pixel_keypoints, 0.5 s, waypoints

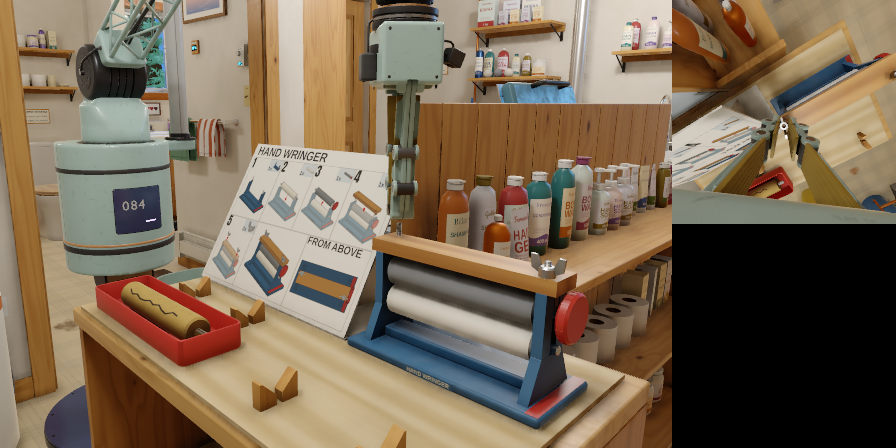R 94 -33 797, 0 98 21, 9 21 -97, 17. Camera 358, 0 -98 -21

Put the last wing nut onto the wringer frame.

R565359505561481499564487510
